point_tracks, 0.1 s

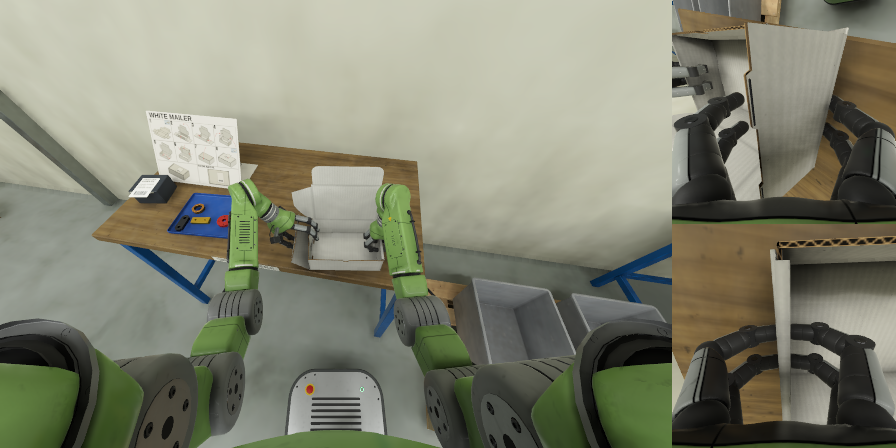R 156 84 814, 0 61 79, -100 -2 1, 4, tips 18 -10 129, 18 11 129, -18 11 130, -18 -10 130. L -110 49 786, 57 51 64, -82 34 46, 88, tips 18 53 147, 18 -51 147, -18 -51 146, -18 52 147. Base. Head 0 52. Camera 729, 0 -61 -79
0: (383.6, 226.4, 0.719)
1: (381.3, 246.3, 0.814)
2: (374.6, 246.1, 0.814)
3: (0.018, -0.010, 0.129)
4: (0.018, 0.011, 0.129)
5: (-0.018, 0.011, 0.130)
6: (-0.018, -0.010, 0.130)
10: (278.5, 219.2, 0.709)
11: (292.2, 241.8, 0.810)
12: (315.6, 232.1, 0.761)
13: (0.018, 0.053, 0.147)
14: (0.018, -0.051, 0.147)
15: (-0.018, -0.051, 0.146)
16: (-0.018, 0.052, 0.147)
base: (0.000, 0.000, 0.000)
head: (0.000, 0.907)

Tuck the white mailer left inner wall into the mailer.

0: (383.3, 226.6, 0.719)
1: (380.3, 246.5, 0.814)
2: (374.8, 246.3, 0.814)
3: (0.018, 0.004, 0.120)
4: (0.017, -0.011, 0.113)
5: (-0.018, -0.012, 0.113)
6: (-0.019, 0.014, 0.112)
10: (278.4, 219.2, 0.709)
11: (292.6, 241.7, 0.810)
12: (315.3, 232.2, 0.762)
13: (0.018, 0.050, 0.147)
16: (-0.018, 0.050, 0.147)
